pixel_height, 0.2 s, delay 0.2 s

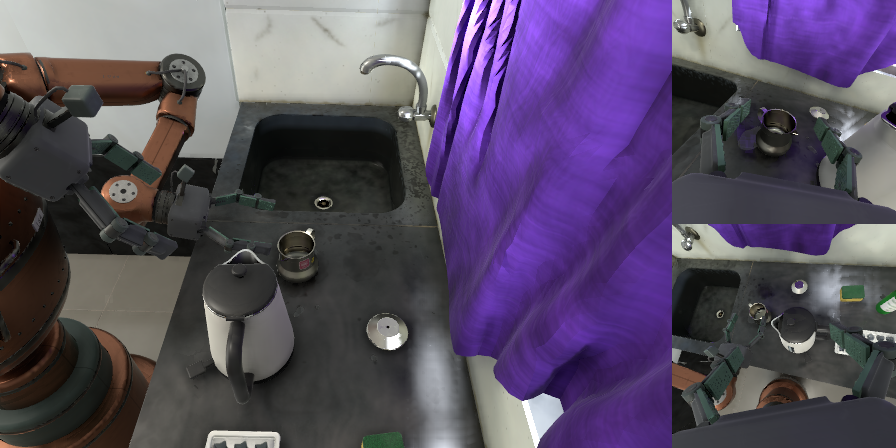R -221 401 410, 53 82 22, 39 0 -92, 138. L -125 623 602, 96 27 4, 3 2 -100, 109. Camera 766, 2 71 70, 100 -2 0

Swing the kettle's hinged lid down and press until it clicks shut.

done
